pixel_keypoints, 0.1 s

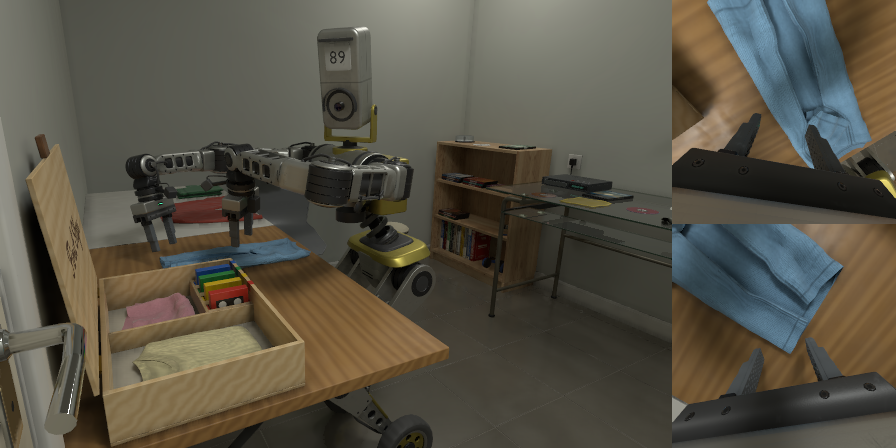R -462 52 1178, 19 96 21, -30 26 -92, 59. L -242 32 1127, -7 91 42, 27 -38 88, 63. Base. Camera 423, 1 -96 -27

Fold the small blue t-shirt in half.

R316463504338521497318533506 L396454487405510486387528494 B500500500
